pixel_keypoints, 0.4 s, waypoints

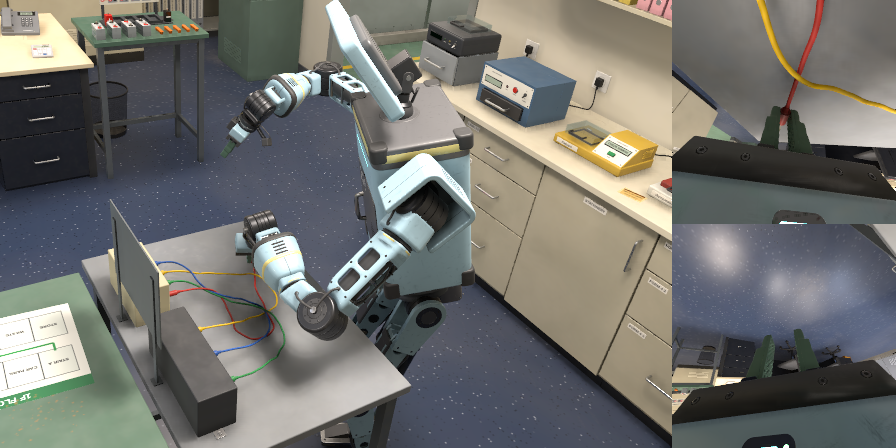R -342 -230 2152, -57 59 57, -28 52 -81, 29. L -231 96 1914, -20 44 88, -97 1 -22, 12. Base. Camera 1196, 11 -83 -54

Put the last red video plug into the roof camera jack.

R410352500 L432547460414578456421574458 B500500500
